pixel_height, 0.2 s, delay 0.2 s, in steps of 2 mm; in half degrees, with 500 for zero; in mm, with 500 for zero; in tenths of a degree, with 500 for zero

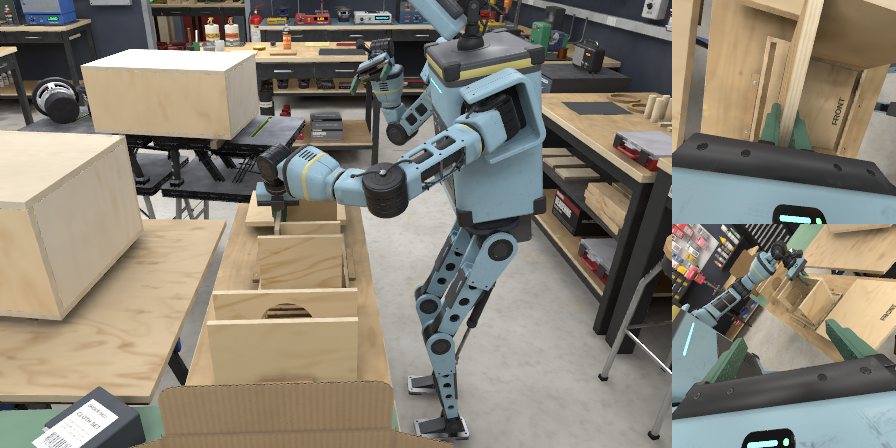R 104 390 1708, -28 38 -88, -78 45 44, 110. L -154 665 1281, -1 95 32, 100 0 4, 12. Base. Camera 1606, 0 47 88, 100 0 0

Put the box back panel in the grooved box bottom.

L279217472500500500518 B500500500
